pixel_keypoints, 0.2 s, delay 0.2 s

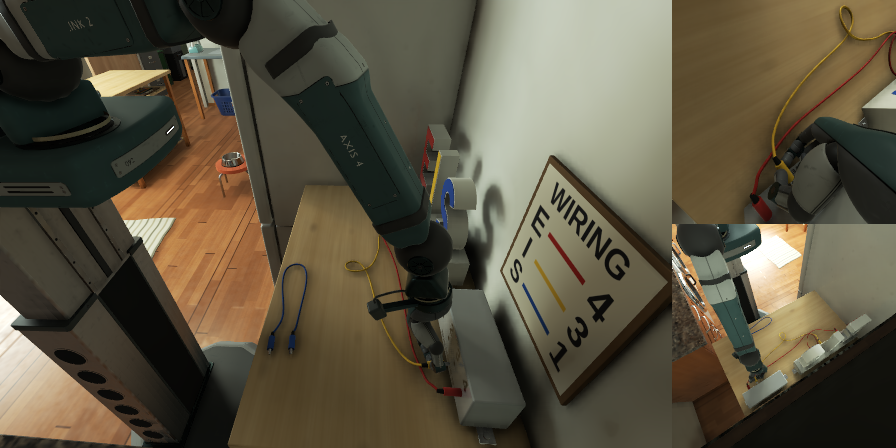R 166 241 513, 29 95 -8, 4 7 100, 0, tips 18 35 106, 19 56 108, 6 45 62. Base. Camera 541, -3 -79 -62

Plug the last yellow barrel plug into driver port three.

R583612502607719507603714497t502510495i502490494m500500500 B500500500
